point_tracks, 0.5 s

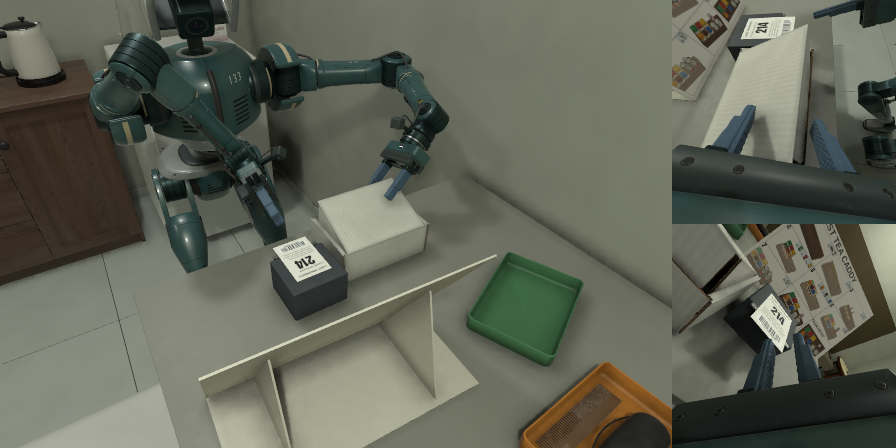R -128 -17 940, 49 70 -52, -22 -48 -85, 23. L 103 -78 1015, -58 81 -5, -47 -29 83, 67. Base. Camera 681, 0 -79 -62
0: (253.0, 178.5, 1.003)
1: (278.3, 219.9, 0.959)
2: (271.6, 209.9, 0.922)
10: (409.6, 147.3, 1.021)
11: (369.6, 185.2, 1.051)
12: (390.6, 193.7, 0.979)
base: (0.000, 0.000, 0.000)

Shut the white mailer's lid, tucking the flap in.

0: (246.7, 181.3, 0.996)
1: (269.4, 224.9, 0.952)
2: (268.7, 211.0, 0.916)
10: (414.6, 152.3, 1.009)
11: (367.7, 180.2, 1.053)
12: (388.3, 200.6, 0.997)
